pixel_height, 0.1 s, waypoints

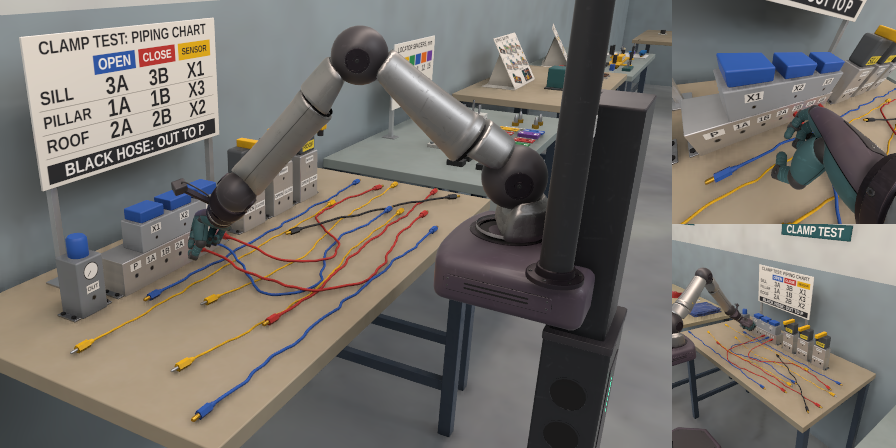R -301 600 1337, -40 91 -3, -20 -6 98, 12, tips 17 28 107, 18 66 108, 6 43 74, -10 40 66, -21 39 60. Base. Camera 671, 1 37 93, 100 -2 0

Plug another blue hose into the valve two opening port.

R179258069497484501499t500500500i500500500m500500500l500500500 B500500500
